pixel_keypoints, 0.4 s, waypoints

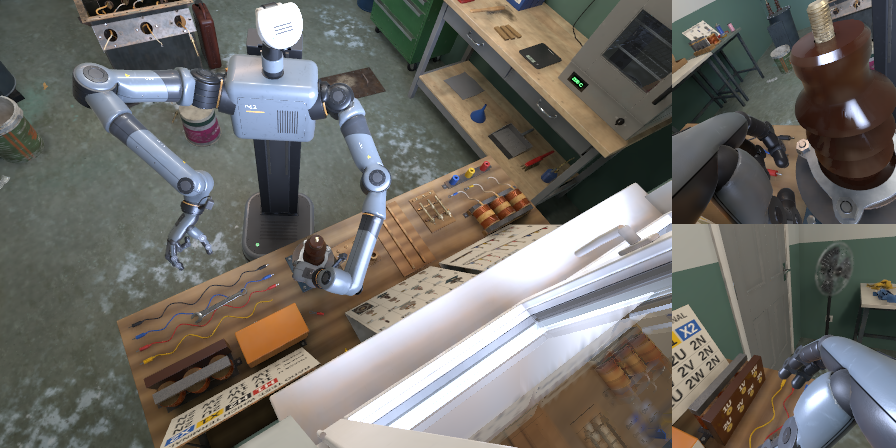R -419 99 1048, 26 85 46, -83 44 -34, 72, tips 17 2 124, 28 91 125, 6 91 124, -13 40 66. L -103 177 1262, -5 30 95, 93 36 -7, 11, tips 18 -27 107, 26 -66 109, 6 -44 75, -13 -40 67. Base. Camera 1344, 12 -46 -88

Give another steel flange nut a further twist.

R339497500374536501342560499t500500500i500500500m500500500r500500500 L480566503483575505472574500t500500501i500500500m500500500r500500500 B500500500
